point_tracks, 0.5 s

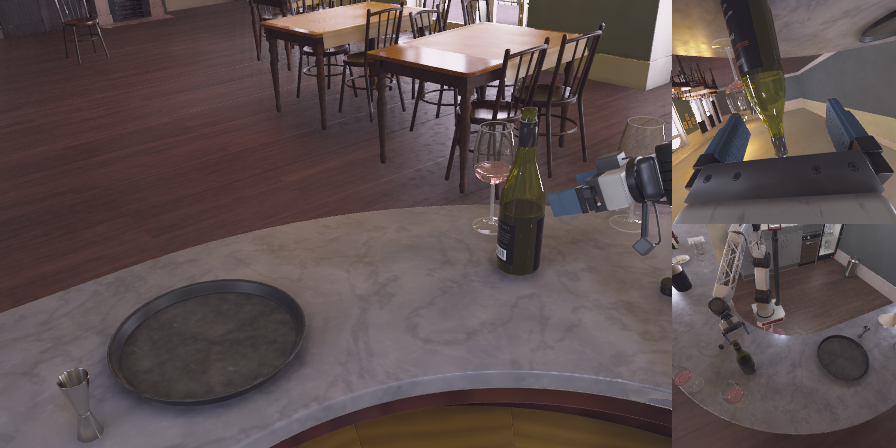R 384 -49 1044, -64 15 75, -68 34 -65, 94. Camera 1709, -6 -88 -46
0: (646.4, 177.5, 0.954)
1: (586.7, 182.2, 1.081)
2: (555.9, 203.9, 1.007)

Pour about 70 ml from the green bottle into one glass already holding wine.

0: (646.0, 214.9, 1.007)
1: (588.1, 201.9, 1.131)
2: (557.4, 226.4, 1.060)
